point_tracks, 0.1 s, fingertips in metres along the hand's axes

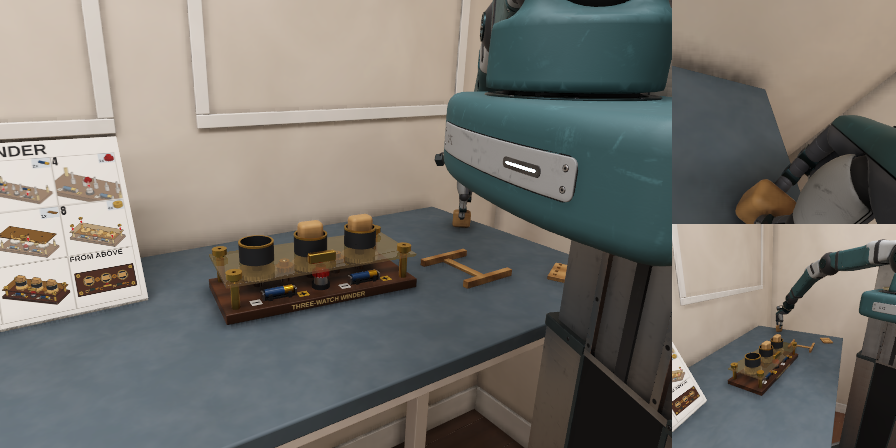R 320 -31 1230, -6 95 31, 25 -29 92, 12, tips 15 27 124, 15 64 125, 6 44 68. Base. Camera 385, 1 -95 -31
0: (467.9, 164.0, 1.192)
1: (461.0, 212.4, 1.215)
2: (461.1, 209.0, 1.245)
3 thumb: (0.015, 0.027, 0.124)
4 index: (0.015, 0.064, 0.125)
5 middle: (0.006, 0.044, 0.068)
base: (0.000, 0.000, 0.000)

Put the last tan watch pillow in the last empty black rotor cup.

0: (465.1, 155.2, 1.186)
1: (458.4, 203.4, 1.214)
2: (458.5, 201.4, 1.232)
3 thumb: (0.016, 0.034, 0.122)
4 index: (0.016, 0.058, 0.123)
5 middle: (0.006, 0.044, 0.065)
base: (0.000, 0.000, -0.001)
